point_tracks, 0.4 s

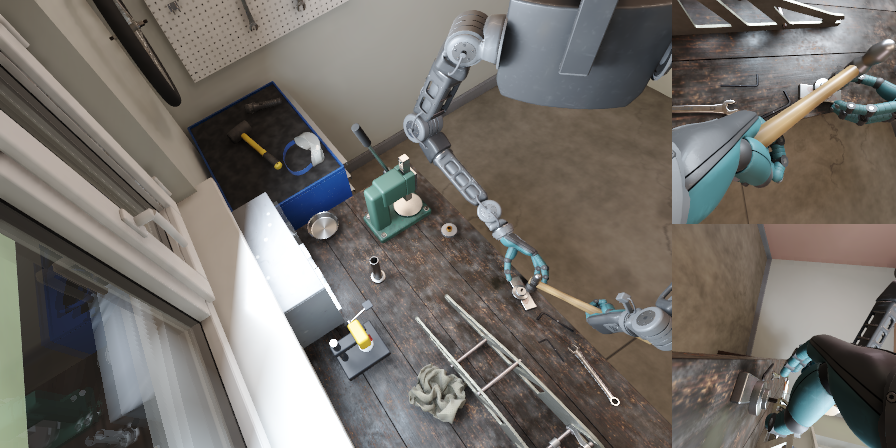R 563 165 1184, -8 100 -1, 93 8 -37, 65, tips 16 15 125, 21 84 126, 4 106 126, -13 107 121. L 726 210 1081, 37 -43 82, 47 -68 -56, 0, tips 8 -66 107, 14 -32 94, 5 -51 67, -10 -37 60. Base. Camera 1243, -20 -52 -83
0: (523.4, 237.8, 1.185)
1: (504.9, 275.3, 1.200)
2: (535.9, 278.9, 1.168)
3: (0.016, 0.015, 0.125)
4: (0.021, 0.084, 0.126)
5: (0.004, 0.106, 0.126)
6: (-0.013, 0.107, 0.121)
10: (605.1, 326.7, 0.982)
11: (599.5, 296.7, 1.075)
12: (593.4, 300.8, 1.086)
13: (0.008, -0.066, 0.107)
14: (0.014, -0.032, 0.094)
15: (0.005, -0.051, 0.067)
16: (-0.010, -0.037, 0.060)
base: (0.000, 0.000, 0.000)

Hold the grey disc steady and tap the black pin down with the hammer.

0: (523.6, 236.7, 1.185)
1: (505.2, 274.2, 1.200)
2: (536.2, 277.8, 1.168)
3: (0.015, 0.014, 0.125)
4: (0.021, 0.085, 0.126)
10: (604.3, 327.5, 0.986)
11: (598.3, 297.6, 1.080)
12: (592.2, 301.7, 1.091)
13: (0.016, -0.081, 0.094)
14: (0.010, -0.029, 0.086)
15: (0.005, -0.051, 0.063)
16: (-0.010, -0.039, 0.055)
